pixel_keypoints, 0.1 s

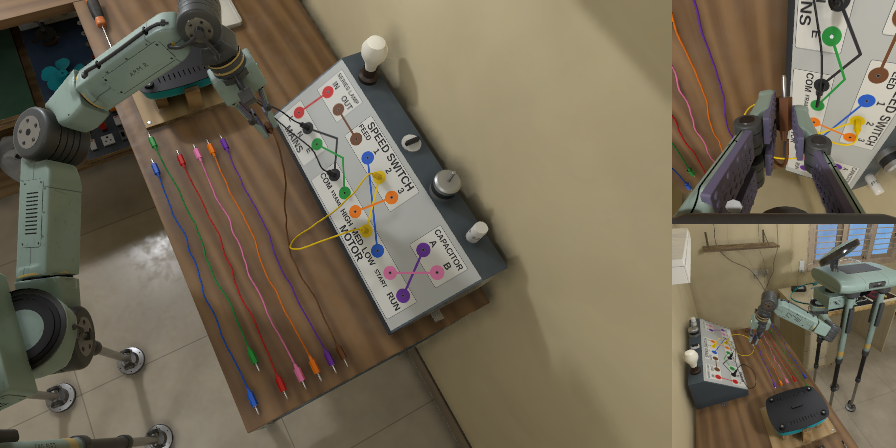R -142 -204 925, 30 49 82, 87 -50 -1, 13. Base. Camera 1008, 10 -39 -91

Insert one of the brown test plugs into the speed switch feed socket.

R425272504457348483466337480 B500500500
